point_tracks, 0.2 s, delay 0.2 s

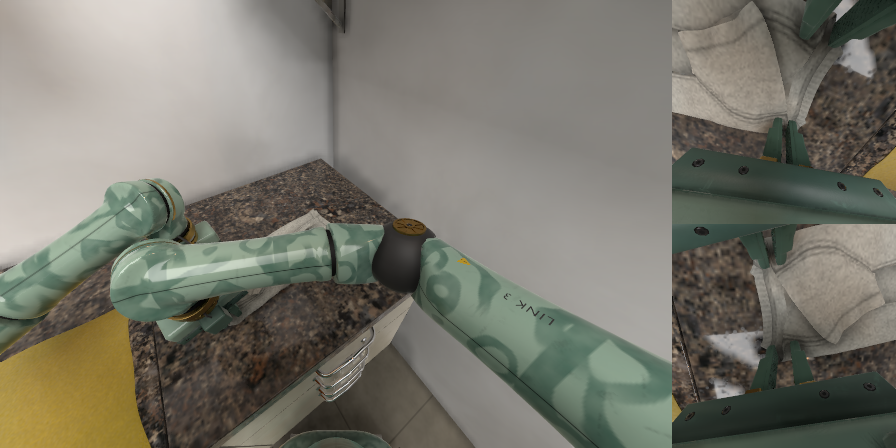R -204 175 426, -2 55 83, 71 -58 41, 19. L -274 112 487, 3 67 75, -71 54 -45, 7. Base. Head 0 46. Camera 856, 0 -70 -72
0: (196.6, 297.8, 0.326)
1: (218.2, 323.1, 0.418)
2: (236.8, 307.7, 0.434)
10: (178.7, 241.3, 0.398)
11: (202.8, 278.7, 0.481)
12: (214.9, 270.6, 0.493)
base: (0.000, 0.000, 0.000)
head: (0.001, 0.800)

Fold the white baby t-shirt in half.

0: (201.0, 296.2, 0.331)
1: (224.1, 319.3, 0.425)
2: (237.1, 308.6, 0.436)
10: (179.5, 241.8, 0.400)
11: (203.1, 279.4, 0.483)
12: (215.5, 271.1, 0.495)
head: (0.000, 0.799)
